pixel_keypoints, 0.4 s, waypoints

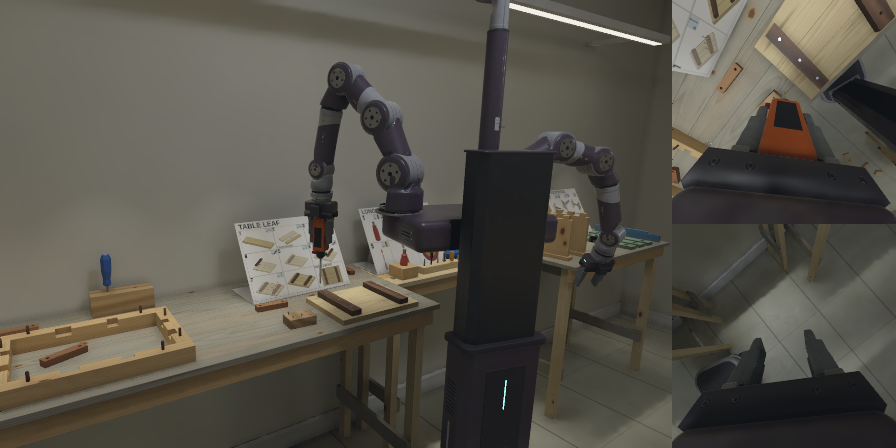R 913 211 1663, -5 78 63, 100 1 7, 55. L -48 48 1449, -1 98 21, 90 10 -42, 46. Base. Camera 1414, 2 -98 -20

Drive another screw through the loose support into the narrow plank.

R761549499737584500756583500 L481467493489525495474521492 B500500500
